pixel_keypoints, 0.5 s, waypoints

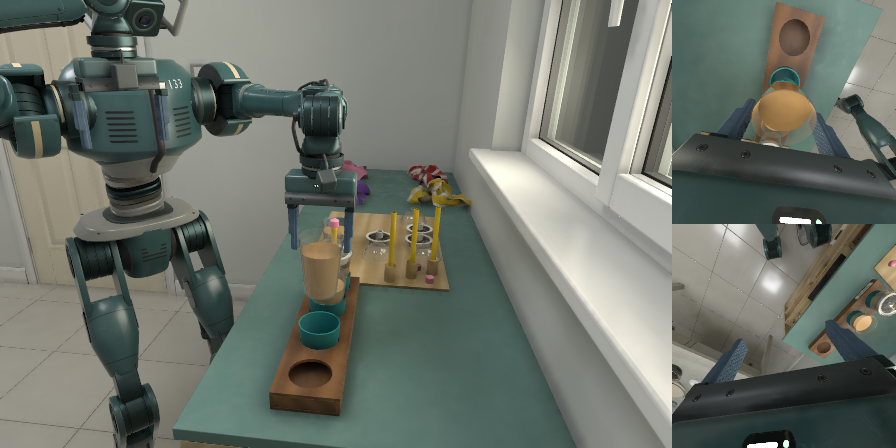R -341 -142 745, -1 93 36, 76 -22 61, 110. L -25 32 769, -2 93 36, -99 -6 10, 77. Base. Camera 530, 1 -93 -36

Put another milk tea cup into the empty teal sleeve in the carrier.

R280252500 L484495541460588538507593540 B500500500
